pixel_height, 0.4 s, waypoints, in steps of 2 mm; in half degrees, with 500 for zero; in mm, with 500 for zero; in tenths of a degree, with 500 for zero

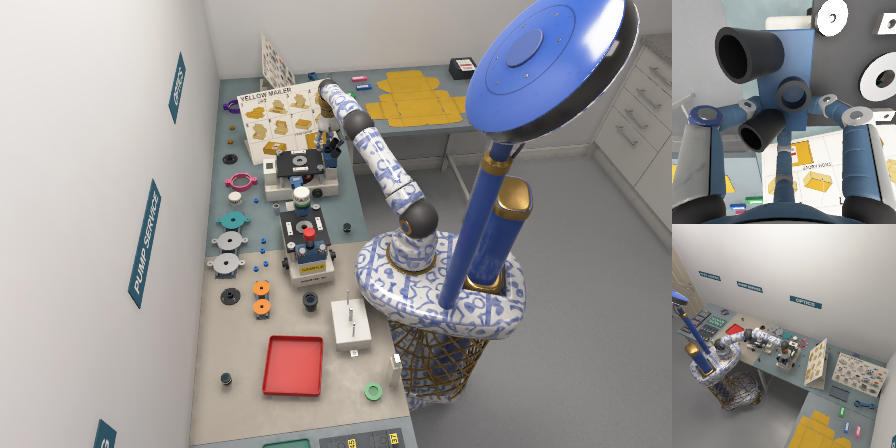R -27 1112 1405, 0 100 -4, -91 2 41, 40, tips 0 -32 146, 28 17 146, -17 10 144. Base. Camera 2093, 0 75 66, 100 0 0

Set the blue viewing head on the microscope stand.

R328147488499500500485t501534482i467466470m510490495 B500500500
